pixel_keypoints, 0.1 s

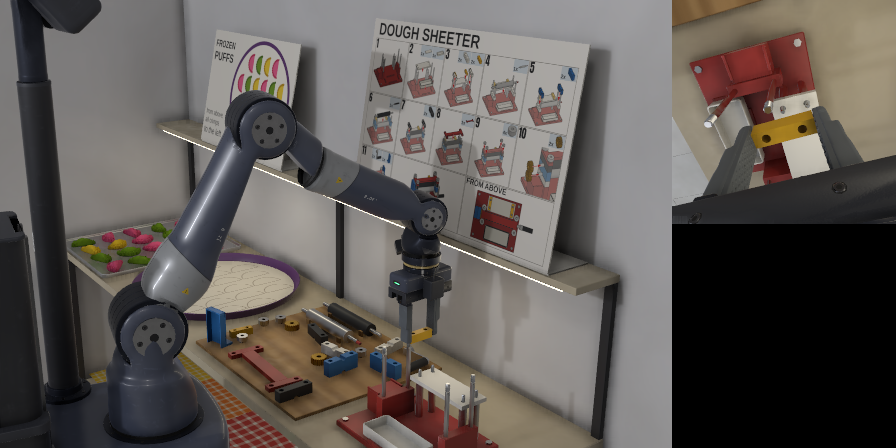R 150 194 1659, 0 95 30, 80 -18 58, 51. Base. Camera 1669, 0 -95 -31

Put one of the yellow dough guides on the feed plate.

R590588504576686507602673502 B500500500
